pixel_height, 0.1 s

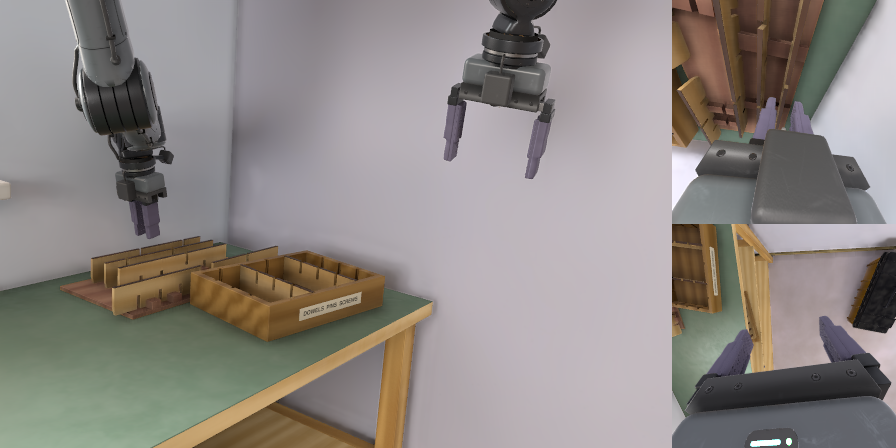R 205 84 829, 1 97 22, 90 9 -42, 94. L -362 334 1301, 10 98 15, -82 0 57, 24. Base. Camera 420, 2 22 98, 100 -8 0

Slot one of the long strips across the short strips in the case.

L147229086500500500500 B500500500
